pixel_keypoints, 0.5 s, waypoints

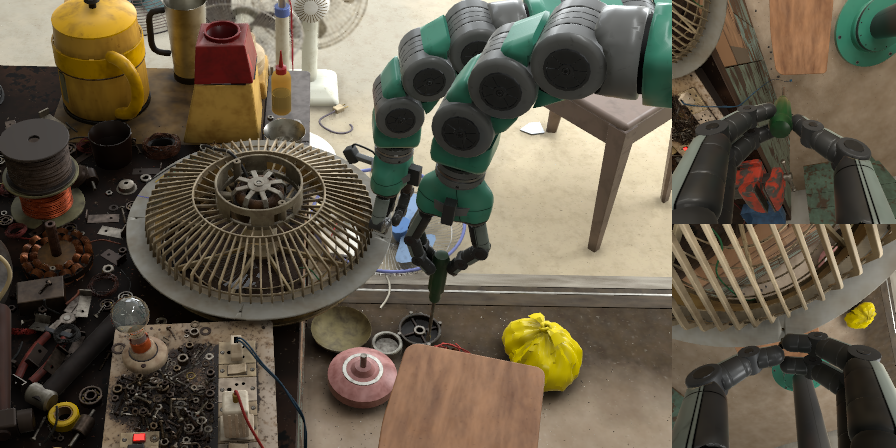R 84 0 1589, -3 74 67, 43 -60 67, 0, tips 0 -8 129, 12 6 131, -12 3 129. L 139 49 1272, -6 73 68, 94 26 -20, 12, tips 0 14 145, 12 -16 146, -12 -13 146. Camera 1163, 3 -74 -67

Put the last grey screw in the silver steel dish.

R555407497548500496554486498t500502499i500497498m500500500 L618451500613558501597551499t500482492i500517493m500513495
